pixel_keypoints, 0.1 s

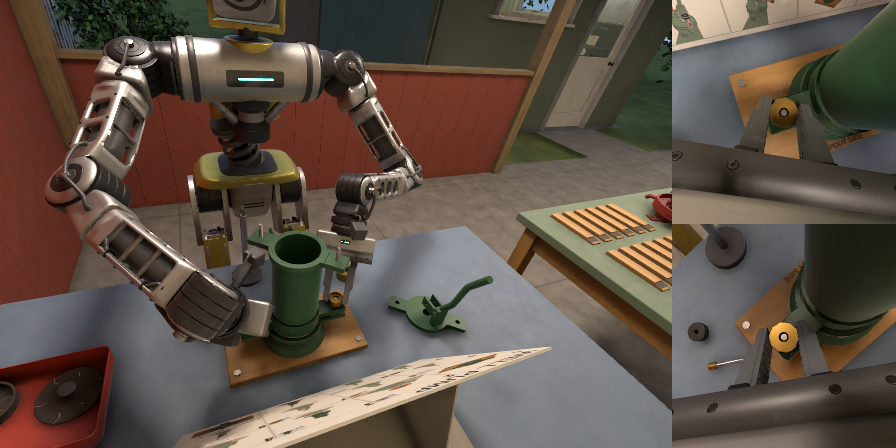R -152 164 580, 1 34 94, 98 18 -7, 27. L 0 139 640, -17 99 1, -98 -17 5, 27. Base. Camera 570, 11 -80 -58

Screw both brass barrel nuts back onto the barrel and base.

R375618518409634506417642498 L524521490495603504504609496 B500500500
